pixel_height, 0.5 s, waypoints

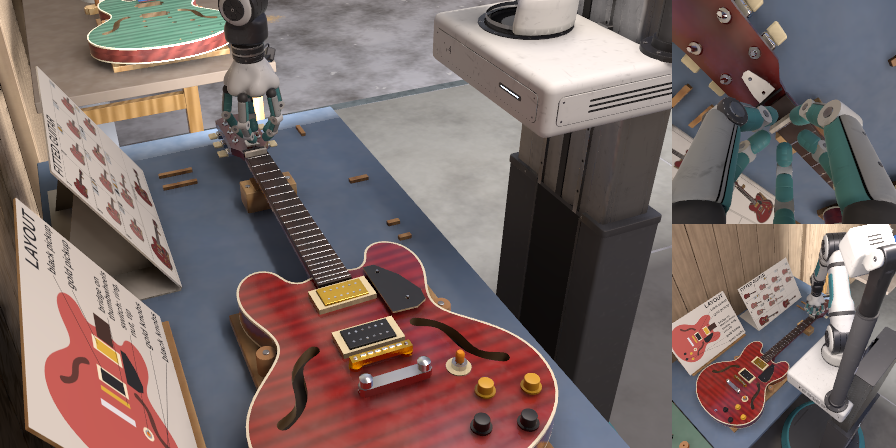R -175 680 1326, 0 100 0, 33 0 -95, 31, tips 0 -24 146, 22 -7 146, 14 19 147, -13 19 146, -22 -7 146. Base. Camera 802, -2 56 83, 100 3 0

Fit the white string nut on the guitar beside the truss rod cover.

R258114131509513497527t500486500i514496500m509512500r491512500l486495500 B500500500
